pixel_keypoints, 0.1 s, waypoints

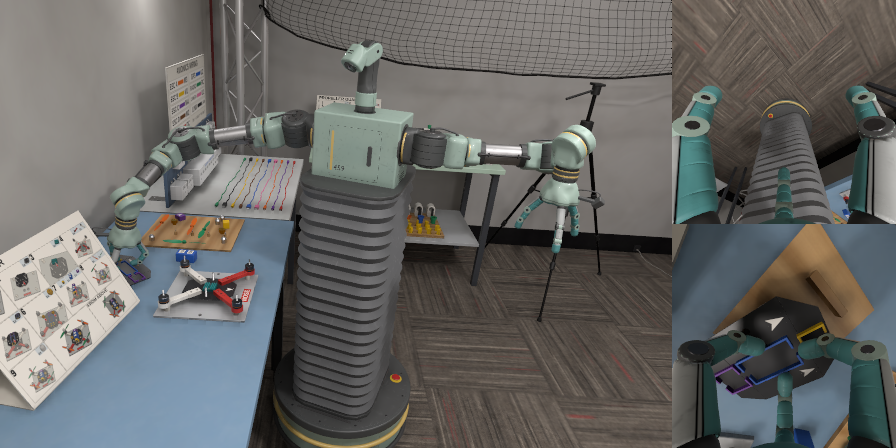R -667 130 1526, -27 85 46, 10 -45 89, 41, tips 0 -31 133, 22 13 131, -25 16 133. L 554 26 1270, -6 91 41, -20 39 -90, 142, tips 0 82 147, 71 -41 147, -71 -41 147. Base. Camera 810, 6 -91 -41

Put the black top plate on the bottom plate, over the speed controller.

R290512500281569497293552503t500498502i502501500m498502500 L722449500717533500705495500 B500500500
